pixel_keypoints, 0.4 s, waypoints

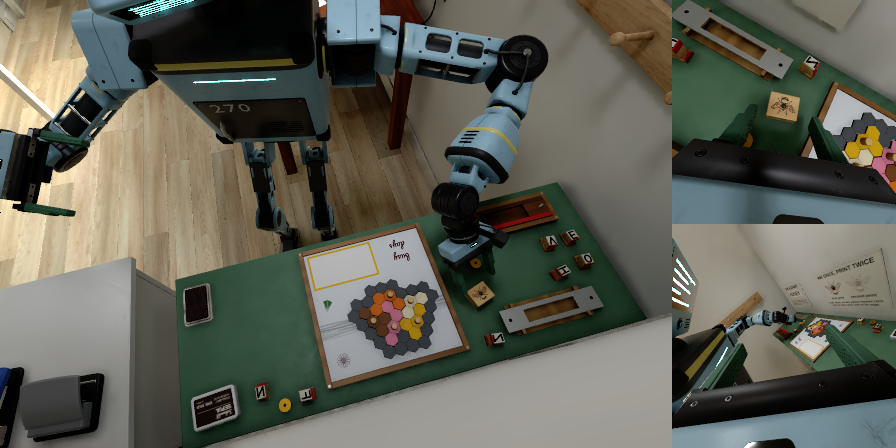R -448 -79 590, 98 16 -7, -17 98 -6, 110. L 319 124 793, 38 82 43, -85 50 -20, 72. Base. Camera 847, -6 -45 -89

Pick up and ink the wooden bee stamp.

R172413500245373499229485500 L631539519628615518657584518 B500500500
